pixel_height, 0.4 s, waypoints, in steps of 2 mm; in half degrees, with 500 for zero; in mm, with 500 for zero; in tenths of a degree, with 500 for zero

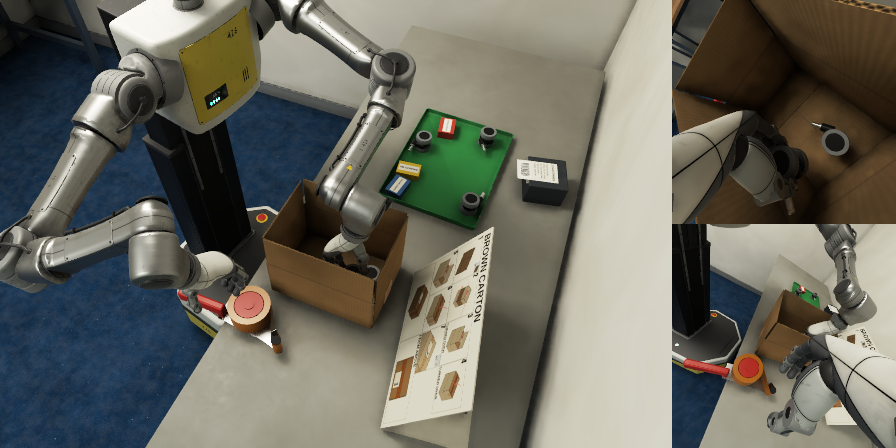R -254 909 504, -12 98 -13, 66 17 73, 60, tips 12 13 134, 25 89 135, 6 89 136, -11 89 131. L 33 1073 645, 30 87 -39, 80 -45 -39, 35, tips 15 -26 134, 25 -76 135, 6 -77 135, -11 -72 131. Base. Camera 1992, -1 80 60, 100 1 0

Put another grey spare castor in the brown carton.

R211294541t500500500i500500500m500500500r500500500 L353288428499500500485t502480495i498508498m500508498r500500500 B500500500
